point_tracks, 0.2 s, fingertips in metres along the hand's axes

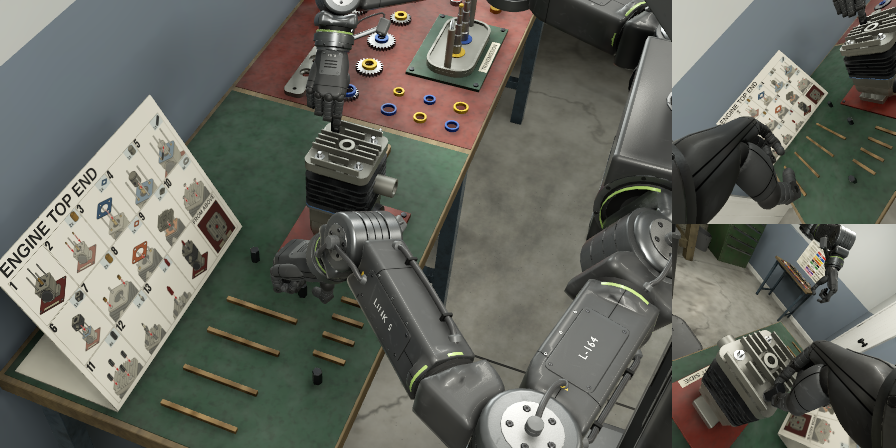R -1 -173 1416, -2 71 70, -14 70 -70, 3, tips 9 27 105, 16 48 106, 6 38 58, -8 35 52, -18 34 47. L -39 88 1128, 0 68 73, 79 45 -42, 11, tips 14 -23 91, 14 -56 92, 5 -36 62, -8 -34 55, -18 -33 50. Base. Camera 1954, 1 -68 -73
0: (336.2, 57.9, 1.331)
1: (335.5, 114.7, 1.424)
2: (333.6, 123.1, 1.408)
3 thumb: (0.009, 0.027, 0.105)
4 index: (0.016, 0.048, 0.106)
5 middle: (0.006, 0.038, 0.058)
6 ring: (-0.008, 0.035, 0.052)
7 little: (-0.018, 0.034, 0.047)
10: (303.2, 228.1, 1.040)
11: (314.3, 295.0, 1.121)
12: (296.4, 283.9, 1.134)
13 thumb: (0.014, -0.023, 0.091)
14 index: (0.014, -0.056, 0.092)
15 middle: (0.005, -0.036, 0.062)
16 ring: (-0.008, -0.034, 0.055)
17 little: (-0.018, -0.033, 0.050)
base: (0.000, 0.000, 0.000)

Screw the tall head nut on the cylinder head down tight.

0: (336.1, 58.0, 1.332)
1: (335.3, 115.3, 1.423)
2: (333.7, 122.6, 1.409)
3 thumb: (0.016, 0.039, 0.101)
4 index: (0.016, 0.037, 0.102)
6 ring: (-0.009, 0.035, 0.052)
7 little: (-0.017, 0.034, 0.048)
10: (303.2, 227.9, 1.040)
11: (314.2, 294.9, 1.122)
12: (296.4, 283.8, 1.134)
17 little: (-0.017, -0.033, 0.050)
